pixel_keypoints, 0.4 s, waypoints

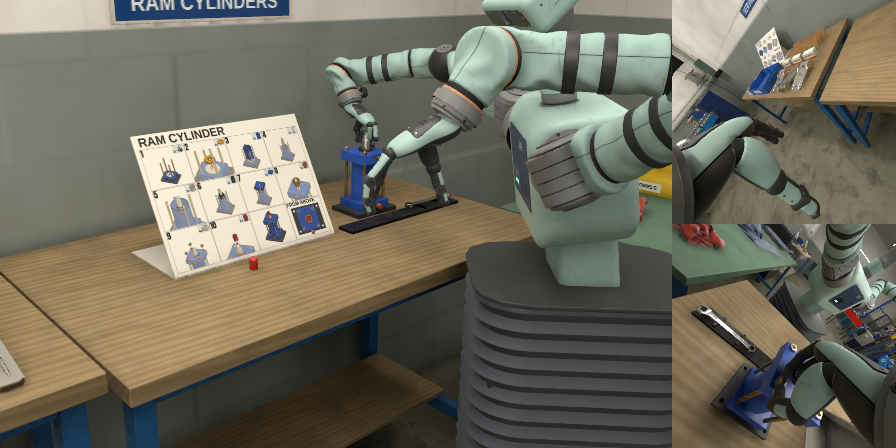R 77 -200 1851, -1 94 34, 57 28 -77, 3, tips 15 28 90, 16 50 91, 5 37 59. L 89 -28 895, -1 94 33, 96 -7 25, 81, tips 13 10 103, 18 -89 104, 3 -90 105. Base. Camera 576, 1 -94 -33

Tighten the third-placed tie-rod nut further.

R530316501528383499530385502t501510496i502489494m500500496 L574324500606462500532470500 B500500500
